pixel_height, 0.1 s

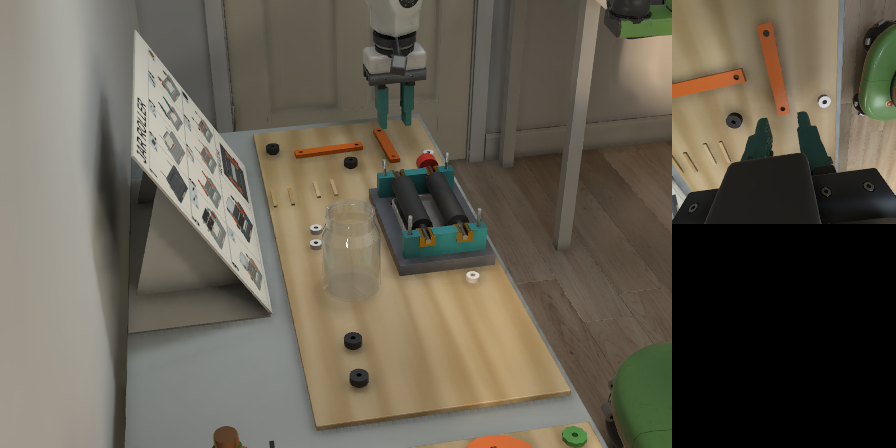R 80 710 1448, 0 100 0, 98 0 21, 31. Base. Camera 796, -1 54 84, 100 3 0

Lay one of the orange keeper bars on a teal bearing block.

R386118066500499500497 B500500500
